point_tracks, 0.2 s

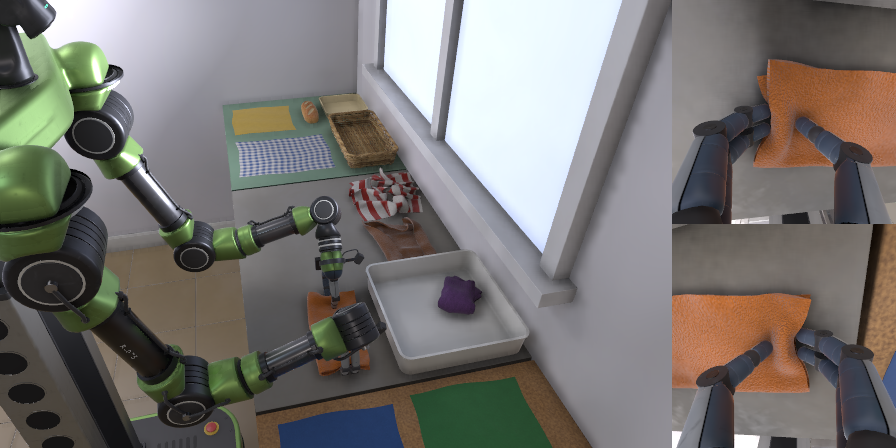R 24 315 1175, -1 74 68, 17 67 -72, 26, tips 0 -21 145, 12 22 146, -12 22 146. L -9 197 1334, 2 86 51, 17 50 -85, 27, tips 0 22 145, 12 -22 146, -12 -22 146. Base. Camera 975, -1 -80 -60
0: (346.5, 327.1, 1.094)
1: (343.6, 349.4, 1.192)
2: (347.2, 366.2, 1.159)
3: (0.000, -0.021, 0.145)
4: (0.012, 0.022, 0.146)
5: (-0.012, 0.022, 0.146)
10: (330.5, 260.1, 1.272)
11: (333.2, 302.7, 1.314)
12: (330.3, 291.7, 1.354)
13: (0.000, 0.022, 0.145)
14: (0.012, -0.022, 0.146)
15: (-0.012, -0.022, 0.146)
base: (0.000, 0.000, 0.000)

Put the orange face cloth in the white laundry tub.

0: (346.0, 325.3, 1.101)
1: (343.3, 349.0, 1.195)
2: (346.2, 362.6, 1.168)
3: (0.000, -0.016, 0.145)
4: (0.012, 0.017, 0.146)
5: (-0.012, 0.018, 0.146)
10: (331.0, 262.2, 1.267)
11: (333.4, 304.0, 1.312)
12: (331.0, 294.9, 1.345)
13: (0.000, 0.017, 0.145)
14: (0.012, -0.018, 0.146)
15: (-0.012, -0.019, 0.146)
